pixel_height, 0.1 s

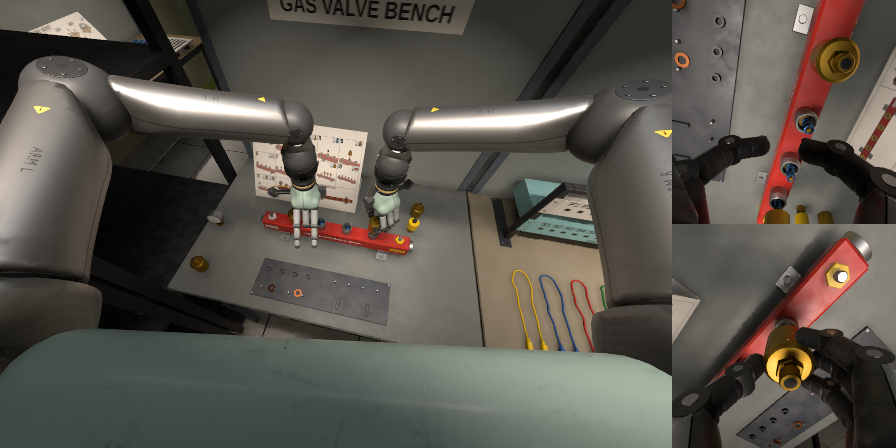R 124 586 391, -2 100 -1, 55 0 -83, 38, tips 0 -24 143, 23 19 145, 0 31 147, -23 21 145. L -78 569 392, 1 100 0, 4 0 100, 22, tips 0 21 129, 23 -103 129, 0 -19 131, -23 -99 132. Base. Head 2 57. Camera 748, 0 84 54, 100 0 0

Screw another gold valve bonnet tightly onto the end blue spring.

R375221154500500500485t500525491i500492498m500474492r500488496 L309216179500500500501t500500500i500499500m500500500r500496496 B500500500
